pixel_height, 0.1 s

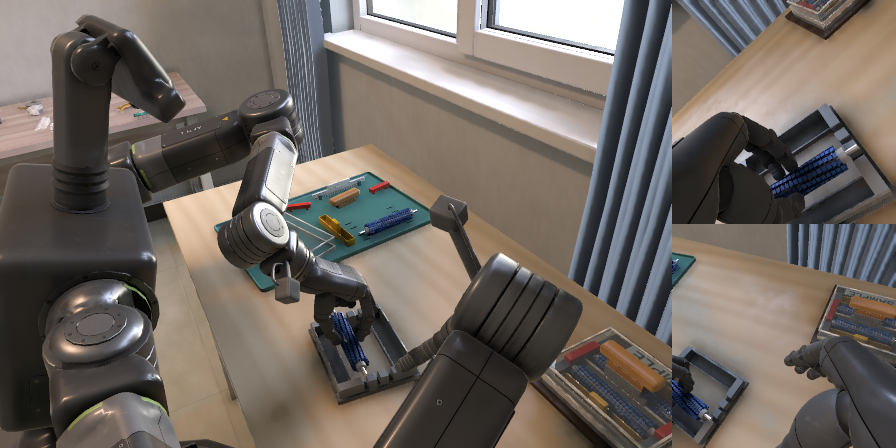R 83 435 414, -51 78 36, 80 29 52, 96, tips 15 -12 123, 21 106 124, 4 106 125, -13 107 122, -28 104 102. L -33 549 569, 1 100 -4, -95 0 -30, 19, tips 16 -30 124, 23 -64 125, 7 -64 125, -10 -43 56, -22 -42 51. Base. Camera 600, -5 53 85, 100 9 0

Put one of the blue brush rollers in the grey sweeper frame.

R445350164 L347336043500500500485t501487497i499506498m500506498r500501500l501500500 B500500500
